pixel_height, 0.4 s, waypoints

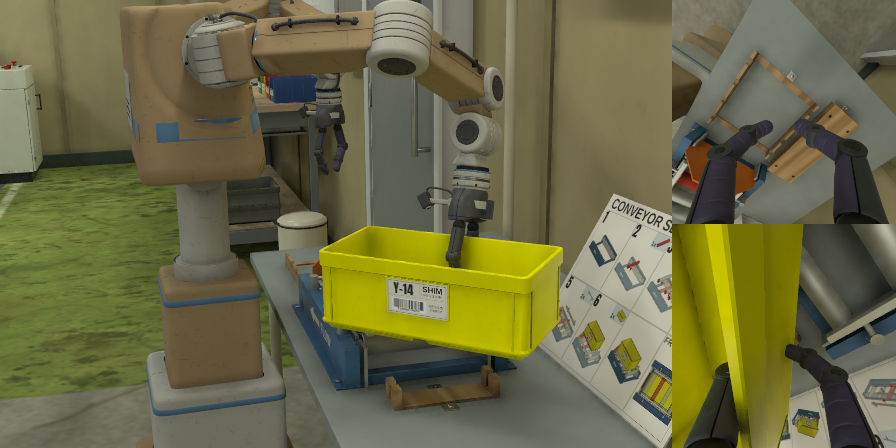R 186 442 1360, -14 96 -24, 49 27 83, 0, tips 0 -7 145, 0 7 146. L -22 377 2045, 0 100 0, 58 0 82, 24, tips 0 21 146, 0 -20 147. Base. Camera 613, -1 24 97, 100 3 0

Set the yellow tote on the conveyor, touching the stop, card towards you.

R447262171500547501501t500532478i500458465 L330166235500500500501i500500500 B500500500
